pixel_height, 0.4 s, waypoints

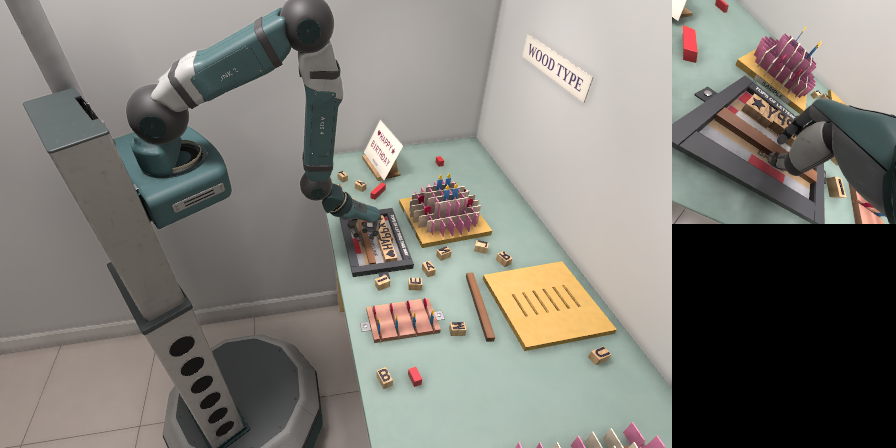R 38 792 848, 2 100 4, 100 -3 7, 9, tips 16 30 124, 16 64 125, 6 44 64. Base. Camera 824, -4 66 75, 100 5 0

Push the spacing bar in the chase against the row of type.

R353234041493493520503t499498500i499501500m500499507 B500500500
